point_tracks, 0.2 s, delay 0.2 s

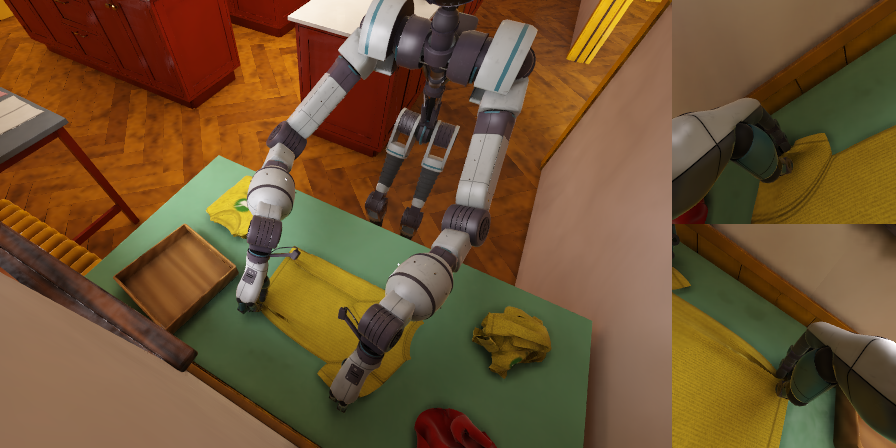R -237 241 988, -2 58 81, -48 71 -52, 6, tips 21 43 153, 30 68 155, 6 72 155. L 22 439 857, -3 58 81, 48 -70 52, 8, tips 21 -42 153, 29 -73 154, 6 -68 154. Base. Camera 974, 2 -58 -82
0: (250.9, 284.5, 0.890)
1: (260.8, 297.5, 0.995)
2: (255.7, 304.5, 0.981)
3: (0.021, 0.043, 0.153)
4: (0.030, 0.068, 0.155)
5: (0.006, 0.072, 0.155)
10: (346.0, 378.2, 0.759)
11: (345.7, 381.5, 0.864)
12: (340.9, 391.6, 0.849)
13: (0.021, -0.042, 0.153)
14: (0.029, -0.073, 0.154)
15: (0.006, -0.068, 0.154)
base: (0.000, 0.000, 0.000)

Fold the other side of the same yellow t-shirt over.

0: (251.7, 284.4, 0.896)
1: (260.9, 298.1, 0.998)
2: (257.1, 303.5, 0.988)
3: (0.021, 0.049, 0.153)
4: (0.030, 0.060, 0.154)
5: (0.005, 0.063, 0.154)
10: (346.4, 377.7, 0.764)
11: (345.6, 382.2, 0.867)
12: (342.1, 389.4, 0.857)
13: (0.021, -0.049, 0.153)
14: (0.029, -0.066, 0.154)
15: (0.006, -0.061, 0.155)
